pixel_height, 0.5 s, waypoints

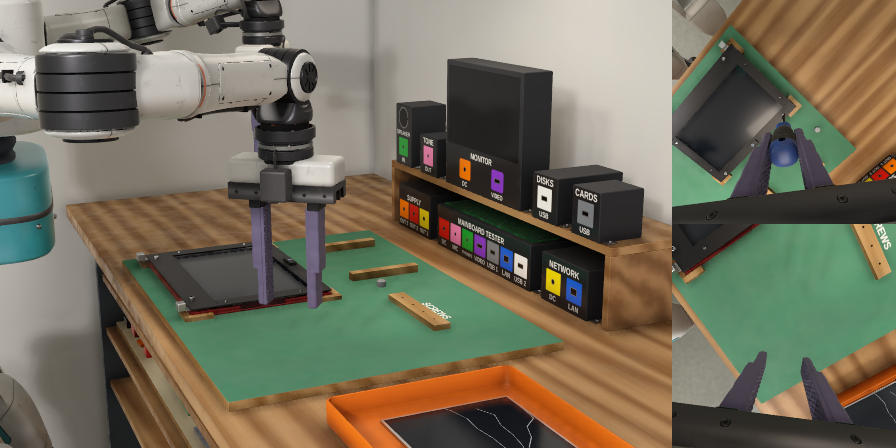R -61 391 1164, 0 100 0, 95 0 -30, 50. L -116 300 1633, 0 100 0, 26 0 96, 31. Base. Camera 489, 0 25 97, 100 2 0

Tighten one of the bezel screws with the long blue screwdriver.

R290293098 L265142196500439500469 B500500500
